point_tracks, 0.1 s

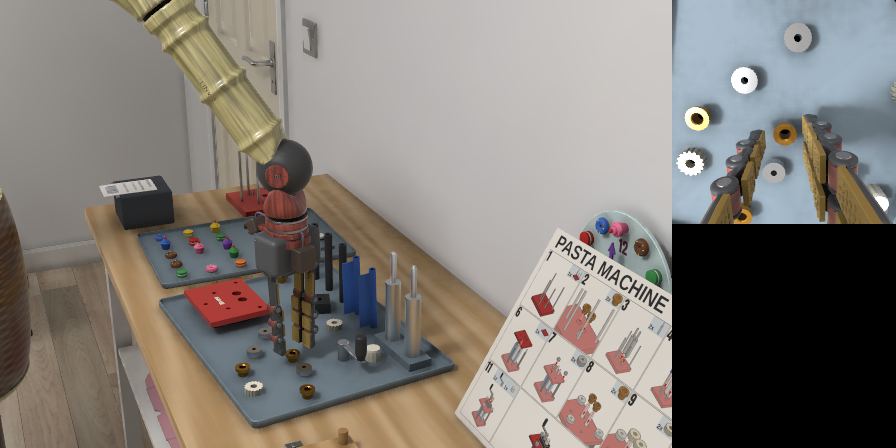R -69 176 1445, 2 93 37, 74 -26 62, 34. Base. Camera 745, -1 -93 -37
0: (287.5, 265.6, 1.400)
1: (276.9, 341.7, 1.428)
2: (303.8, 329.9, 1.462)
base: (0.000, 0.000, 0.000)

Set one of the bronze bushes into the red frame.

0: (288.0, 272.2, 1.405)
1: (277.4, 348.0, 1.433)
2: (304.2, 336.0, 1.467)
